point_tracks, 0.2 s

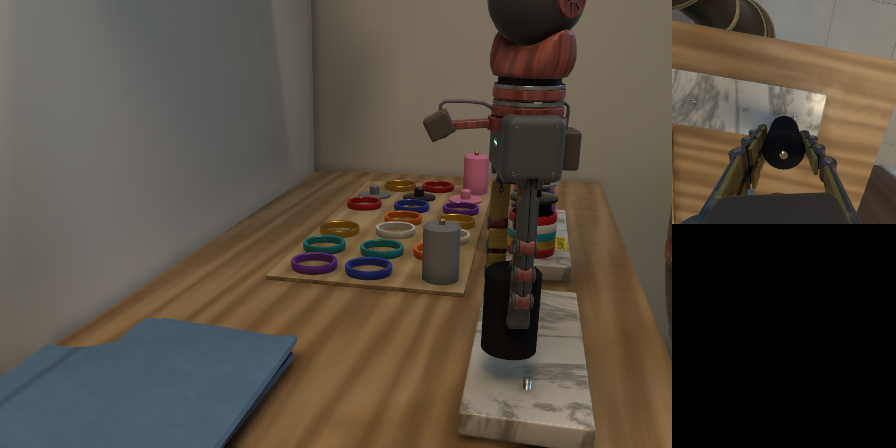R 174 69 682, 0 96 28, -7 28 -96, 52. Base. Camera 372, -1 -96 -27
0: (521.4, 173.6, 0.649)
1: (505.8, 280.3, 0.717)
2: (518.9, 308.0, 0.648)
base: (0.000, 0.000, 0.000)

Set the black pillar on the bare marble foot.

0: (525.2, 176.4, 0.645)
1: (508.2, 285.5, 0.708)
2: (525.2, 310.0, 0.647)
